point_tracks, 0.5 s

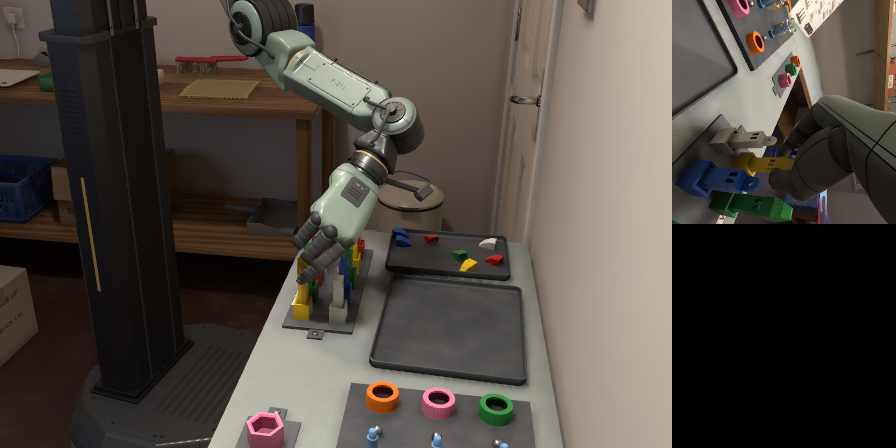R -42 68 1096, -58 70 41, -18 38 -91, 9, tips 19 37 149, 21 76 150, 8 53 76, -13 52 68. Base. Camera 617, 1 -91 -42
0: (353.4, 211.8, 1.046)
1: (309.3, 263.4, 1.109)
2: (305.1, 271.8, 1.082)
3: (0.019, 0.037, 0.149)
4: (0.021, 0.076, 0.150)
5: (0.008, 0.053, 0.076)
6: (-0.013, 0.052, 0.068)
base: (0.000, 0.000, 0.000)

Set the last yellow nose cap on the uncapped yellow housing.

0: (363.0, 195.8, 1.042)
1: (319.2, 249.5, 1.105)
2: (315.5, 258.7, 1.075)
3: (0.019, 0.034, 0.149)
4: (0.020, 0.078, 0.150)
5: (0.008, 0.052, 0.083)
6: (-0.013, 0.050, 0.077)
